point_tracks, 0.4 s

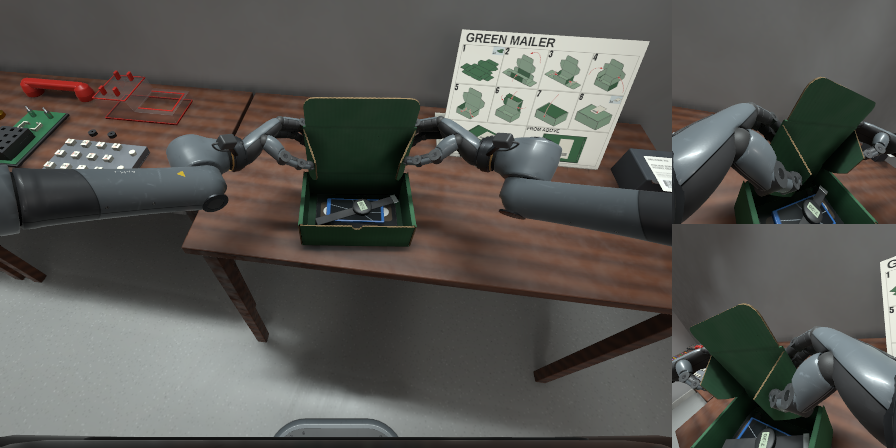R 145 -149 667, -88 29 37, -11 -89 44, 38, tips 17 23 123, 26 77 124, 6 79 124, -15 78 121. L -52 -148 669, 88 31 35, -14 90 -42, 51, tips 17 -14 124, 27 -81 125, 6 -81 124, -16 -82 121. Base. Head 0 54. Camera 638, 0 -58 -81
0: (468.3, 125.5, 0.623)
1: (409.8, 160.8, 0.654)
2: (404.0, 138.0, 0.680)
3: (0.017, 0.023, 0.123)
4: (0.026, 0.077, 0.124)
5: (0.006, 0.079, 0.124)
6: (-0.015, 0.078, 0.121)
10: (251.2, 125.3, 0.626)
11: (305.9, 164.1, 0.654)
12: (312.1, 135.9, 0.684)
13: (0.017, -0.014, 0.124)
14: (0.027, -0.081, 0.125)
15: (0.006, -0.081, 0.124)
16: (-0.016, -0.082, 0.121)
base: (0.000, 0.000, 0.000)
head: (0.001, 0.949)

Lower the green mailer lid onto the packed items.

0: (467.9, 147.7, 0.626)
1: (408.5, 179.0, 0.664)
2: (403.4, 154.8, 0.679)
3: (0.017, 0.022, 0.123)
4: (0.026, 0.071, 0.124)
5: (0.006, 0.075, 0.124)
6: (-0.015, 0.071, 0.121)
10: (251.5, 146.6, 0.630)
11: (306.3, 184.2, 0.663)
12: (313.4, 148.7, 0.684)
13: (0.017, -0.006, 0.123)
14: (0.027, -0.082, 0.125)
15: (0.006, -0.082, 0.124)
base: (0.000, 0.000, -0.001)
head: (-0.001, 0.950)
